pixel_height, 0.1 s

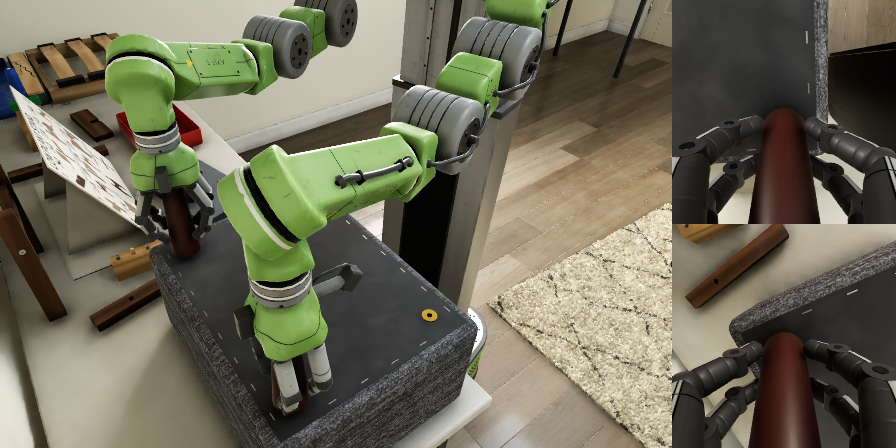R -245 502 601, 0 100 0, 97 0 22, 32, tips 18 -24 146, 18 24 146, -18 24 147, -18 -24 147. L -54 502 331, -1 100 0, 48 0 -88, 33, tips 19 24 147, 18 -24 146, -18 -24 146, -18 24 146. Base. Camera 744, 0 64 77, 100 0 0

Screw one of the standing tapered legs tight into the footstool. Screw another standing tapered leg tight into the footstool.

R180226242500438500501i500500500m500500500r500500500 L289375242501438500500t500500500i500500500m500500500r500500500 B500500500
